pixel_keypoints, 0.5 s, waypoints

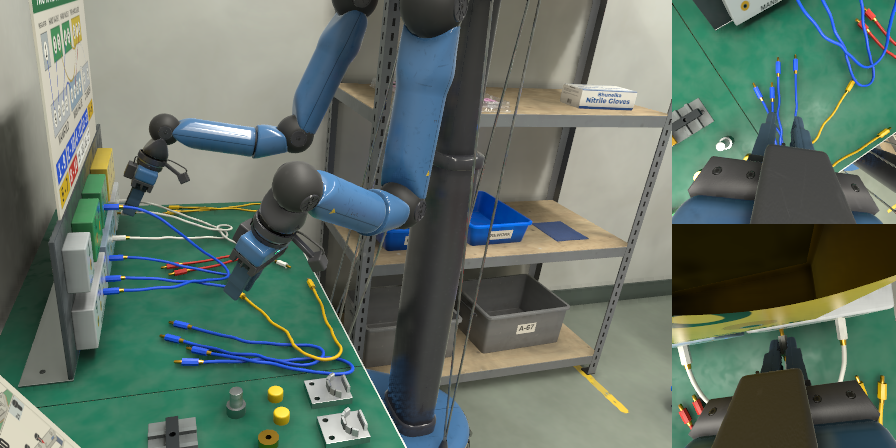R -516 -38 1379, -47 85 23, -28 -39 87, 11. L -162 103 923, -47 71 52, 43 -33 84, 24. Base. Camera 613, 7 -92 -39

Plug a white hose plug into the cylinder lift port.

R307412497287477500288472493 L432516501 B500500500
